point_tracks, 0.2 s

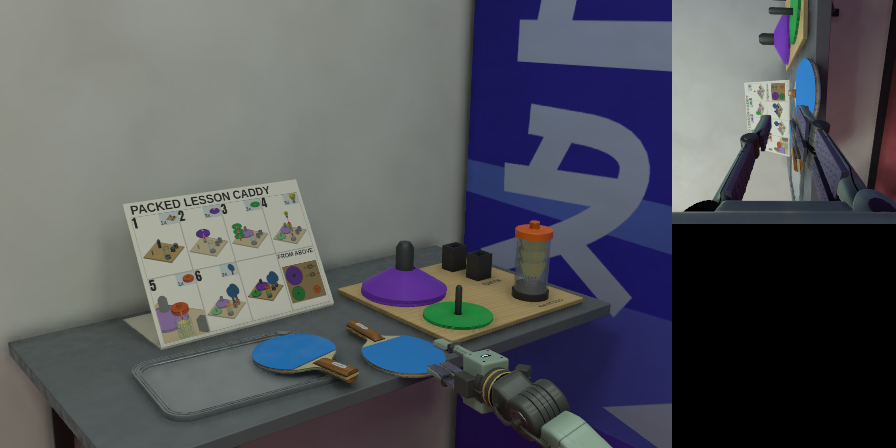R 185 231 1380, -44 -16 88, 2 98 19, 32. Base. Camera 643, 0 -97 -26
0: (484.3, 379.9, 1.274)
1: (442.3, 342.2, 1.375)
2: (442.3, 370.9, 1.385)
base: (0.000, 0.000, 0.000)

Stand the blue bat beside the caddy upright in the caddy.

0: (482.8, 383.3, 1.281)
1: (441.2, 345.7, 1.382)
2: (441.2, 374.2, 1.392)
